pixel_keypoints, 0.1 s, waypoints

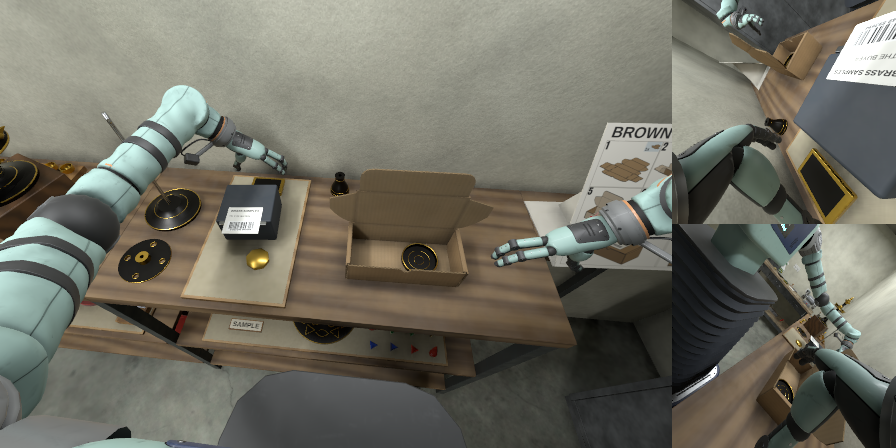R 332 73 484, -14 59 80, -99 -10 -10, 81, tips 13 -31 89, 18 110 90, 3 111 91. L -184 -134 708, 3 38 92, -100 -6 6, 81, tips 13 17 99, 18 -95 101, 3 -96 102. Base. Head 6 50. Camera 577, -1 -59 -81

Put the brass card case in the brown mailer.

R756502499722567500668560501t500500500i500500500m500500500 L416396576413434565448437566t500500500i500500500m500500500 B500501500 E498500
